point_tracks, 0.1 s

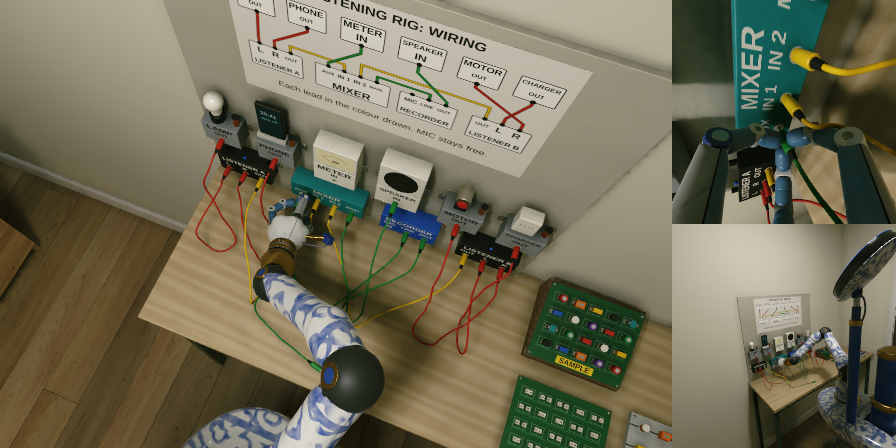R -86 -52 1284, 16 -68 72, -45 59 66, 8, tips 0 -11 132, 11 6 133, -11 6 133. Base. Camera 1282, 1 -38 -93
0: (285.7, 236.5, 1.198)
1: (300.0, 196.4, 1.275)
2: (295.1, 204.0, 1.294)
3: (0.000, -0.011, 0.132)
4: (0.011, 0.006, 0.133)
5: (-0.011, 0.006, 0.133)
base: (0.000, 0.000, 0.000)

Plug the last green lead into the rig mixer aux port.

0: (286.7, 234.6, 1.199)
1: (300.2, 195.8, 1.279)
2: (296.7, 201.2, 1.292)
4: (-0.003, 0.003, 0.125)
5: (0.002, 0.005, 0.126)
